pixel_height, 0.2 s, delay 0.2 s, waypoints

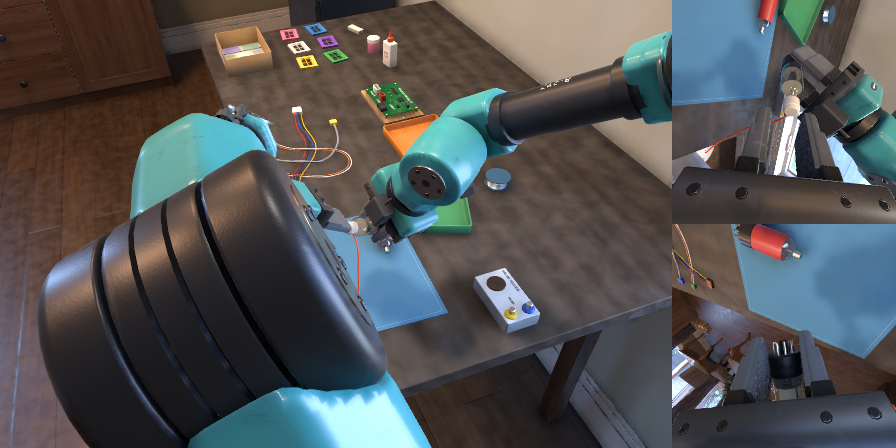R 40 572 607, -37 85 37, 43 51 -74, 29. L -31 513 532, 62 64 46, 62 -76 22, 26. Camera 708, -3 69 73, 100 4 0

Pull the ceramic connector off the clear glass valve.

R378221136500500500471 L336227192
